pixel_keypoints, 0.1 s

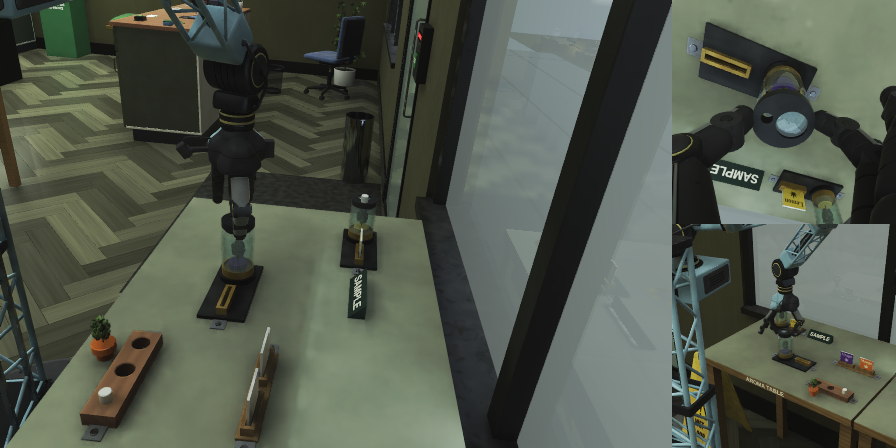R -185 -12 963, -8 88 47, -26 -48 84, 55, tips 0 -40 176, 30 99 175, 0 38 178, -30 99 175. Camera 1446, 8 -88 -46

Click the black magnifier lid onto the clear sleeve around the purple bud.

R401402501403502508400480495t500530491i500500500m500456483r500500500
